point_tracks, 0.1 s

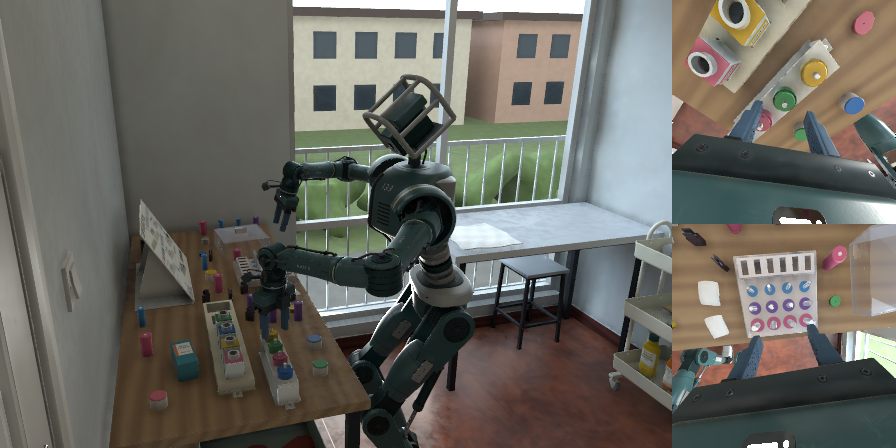R -208 1 2040, -27 91 32, -41 -41 81, 62. L -160 278 1457, -1 95 32, 66 -24 72, 58. Base. Camera 853, 1 -95 -32
0: (286.5, 193.0, 2.002)
1: (282.4, 227.8, 2.007)
2: (275.0, 218.7, 2.073)
10: (273.0, 287.3, 1.418)
11: (285.0, 323.4, 1.485)
12: (263.1, 334.5, 1.429)
base: (0.000, 0.000, 0.000)

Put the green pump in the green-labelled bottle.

0: (286.5, 193.1, 2.002)
1: (282.4, 227.9, 2.007)
2: (274.9, 218.7, 2.073)
10: (273.2, 294.8, 1.427)
11: (285.0, 330.3, 1.493)
12: (263.5, 341.7, 1.437)
